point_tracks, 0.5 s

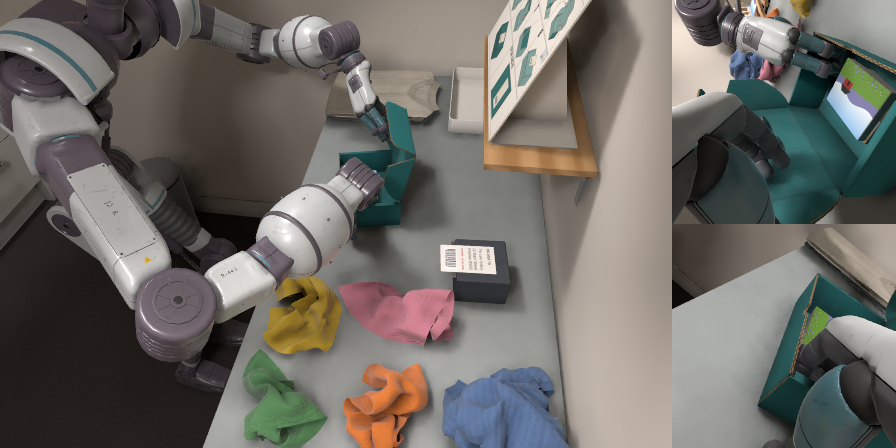R 42 -1 1268, 7 72 69, 3 -69 72, 43, tips 21 26 153, 30 89 154, 6 90 154. L 139 -256 1331, 70 54 47, 7 -70 71, 63, tips 21 -15 153, 30 -99 154, 6 -98 155. Base. Camera 1728, -7 -70 -71
0: (349.5, 185.4, 1.185)
1: (351.9, 231.6, 1.245)
2: (352.1, 213.9, 1.291)
3: (0.021, 0.026, 0.153)
4: (0.030, 0.089, 0.154)
5: (0.006, 0.090, 0.154)
10: (357.3, 94.6, 1.275)
11: (388.1, 116.2, 1.361)
12: (388.3, 134.2, 1.302)
13: (0.021, -0.015, 0.153)
14: (0.030, -0.099, 0.154)
15: (0.006, -0.098, 0.155)
base: (0.000, 0.000, 0.000)

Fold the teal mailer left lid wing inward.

0: (349.8, 189.0, 1.195)
1: (351.9, 236.3, 1.249)
2: (352.2, 217.0, 1.301)
3: (0.021, 0.026, 0.154)
4: (0.030, 0.102, 0.155)
5: (0.005, 0.090, 0.155)
10: (351.6, 106.6, 1.232)
11: (382.0, 126.4, 1.323)
12: (385.0, 145.1, 1.267)
13: (0.022, -0.019, 0.153)
15: (0.006, -0.099, 0.155)
